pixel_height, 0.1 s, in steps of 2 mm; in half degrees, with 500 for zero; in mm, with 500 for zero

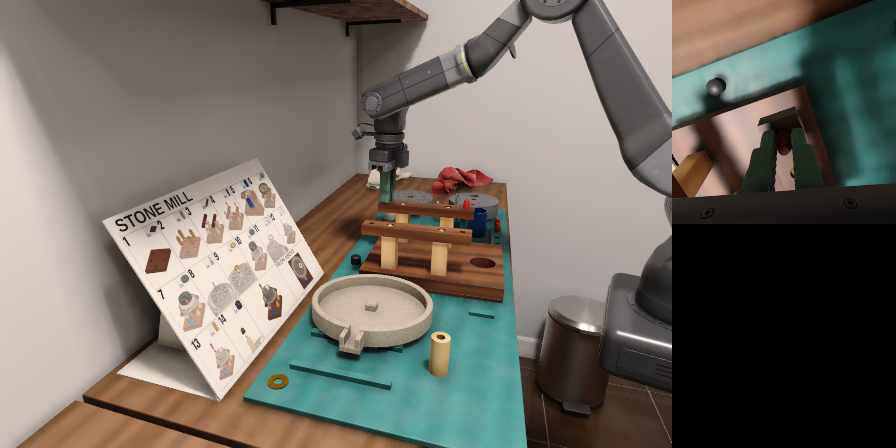R 117 302 991, -1 100 0, 55 0 84, 13. Camera 1258, -1 35 94, 100 2 0

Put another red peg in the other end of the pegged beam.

R386196477500500500487
